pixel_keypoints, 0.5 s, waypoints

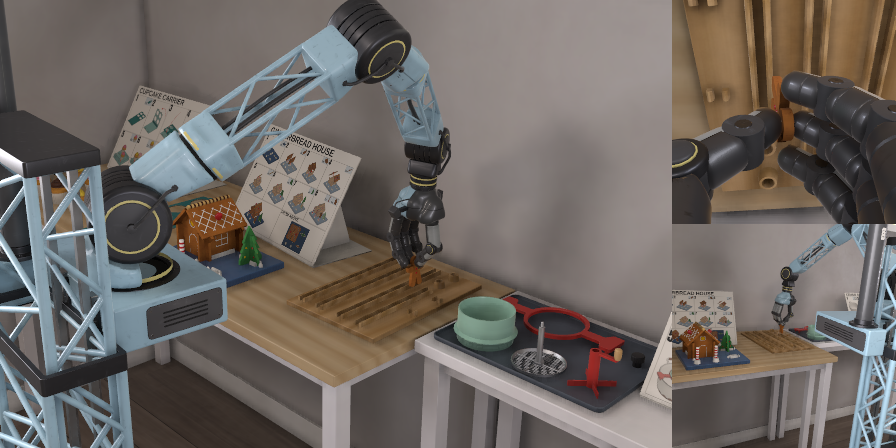R 183 75 2077, -5 91 42, -67 -34 66, 3, tips 0 -13 175, 30 7 176, 0 14 179, -30 7 177. Camera 908, 1 -94 -35

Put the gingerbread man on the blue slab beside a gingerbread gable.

R504465513504537515502532515t500506498i500500500m500492497r500500500
